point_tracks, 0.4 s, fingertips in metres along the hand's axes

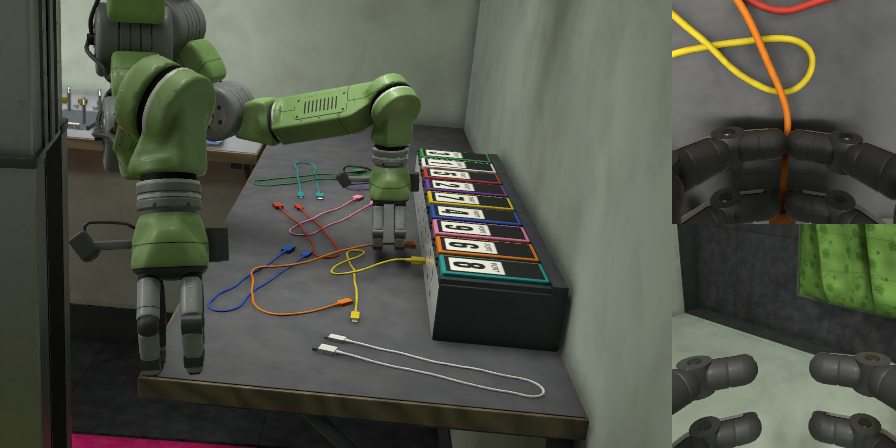R -147 139 799, 5 100 -8, -14 9 99, 26, tips 18 -21 130, 18 21 130, -18 21 130, -18 -21 131. L 90 41 1508, -1 95 31, 5 -31 95, 0, tips 18 8 131, 18 -6 131, -18 -9 129, -18 9 129. Base. Camera 523, 8 -95 -31
0: (169.7, 244.0, 0.809)
1: (172.7, 377.2, 0.776)
2: (175.1, 373.1, 0.822)
3 thumb: (0.018, -0.021, 0.130)
4 index: (0.018, 0.021, 0.130)
5 middle: (-0.018, 0.021, 0.130)
6 ring: (-0.018, -0.021, 0.131)
10: (388.9, 179.6, 1.471)
11: (387.1, 244.8, 1.518)
12: (387.2, 248.7, 1.499)
13 thumb: (0.018, 0.008, 0.131)
14 index: (0.018, -0.006, 0.131)
15 middle: (-0.018, -0.009, 0.129)
16 ring: (-0.018, 0.009, 0.129)
base: (0.000, 0.000, 0.000)

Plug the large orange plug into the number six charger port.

0: (169.3, 243.8, 0.809)
1: (172.4, 377.0, 0.776)
2: (174.7, 372.9, 0.822)
3 thumb: (0.018, -0.021, 0.131)
10: (394.9, 179.8, 1.471)
11: (393.0, 245.0, 1.518)
12: (393.2, 249.0, 1.499)
13 thumb: (0.018, 0.004, 0.129)
14 index: (0.018, 0.002, 0.127)
15 middle: (-0.018, -0.007, 0.128)
16 ring: (-0.018, 0.007, 0.128)
